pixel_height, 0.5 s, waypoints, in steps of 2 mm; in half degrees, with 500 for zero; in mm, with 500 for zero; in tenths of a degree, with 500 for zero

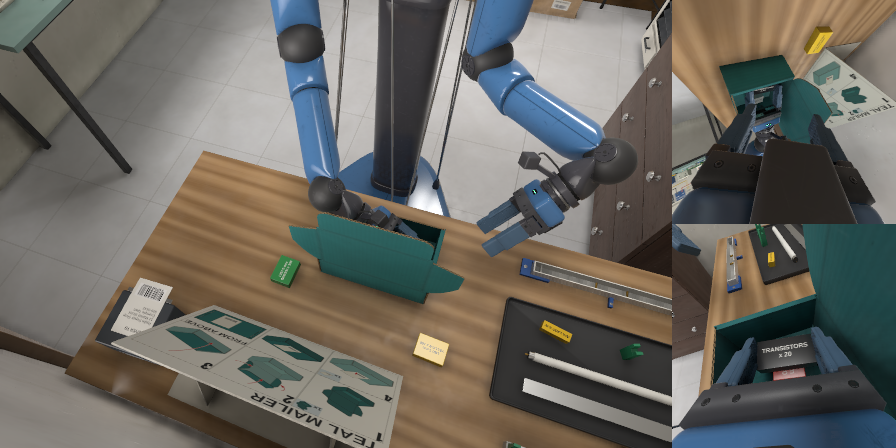R 110 826 365, 74 53 -42, -50 0 -87, 74. L 244 712 359, -75 60 -27, -15 -56 -81, 77. Base. Camera 1680, -5 88 48, 100 5 0

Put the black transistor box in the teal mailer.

R408260423500500500513 L488235484500500499500 B500500500
